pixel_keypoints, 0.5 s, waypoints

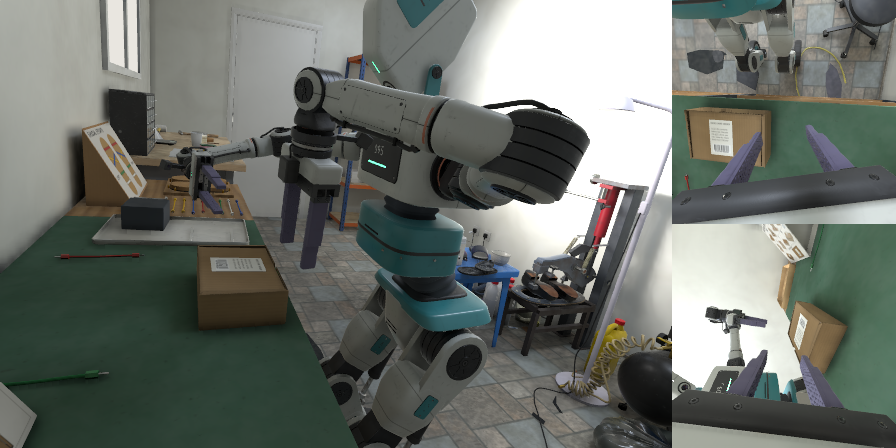R -305 -67 1002, 56 49 -67, -24 87 43, 60. L -66 41 661, -17 90 39, 47 42 -77, 80. Base. Camera 422, 12 -95 -27

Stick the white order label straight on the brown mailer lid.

done
